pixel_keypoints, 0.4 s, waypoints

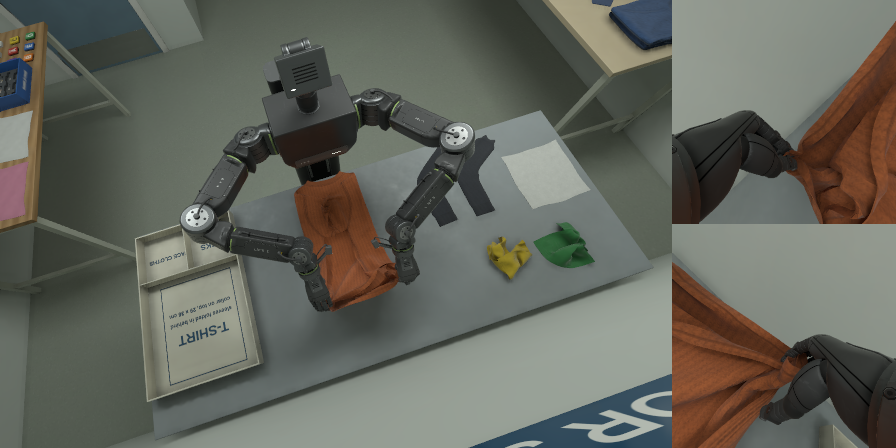R -35 230 980, 10 43 90, 36 82 -44, 60, tips 12 3 105, 18 75 105, 4 75 105, -11 76 102, -23 77 91. L 214 177 990, 10 44 89, -23 -86 45, 0, tips 13 -31 105, 18 -43 106, 3 -42 107, -11 -39 103, -23 -40 92. Base. Camera 1187, -7 -35 -93

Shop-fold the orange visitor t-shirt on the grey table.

R487607533487600532495637530t500500500i497502499m503498500r500500500l500499500 L569580534564590531566598532t507456470i497525486m501516490r500500500l499500500
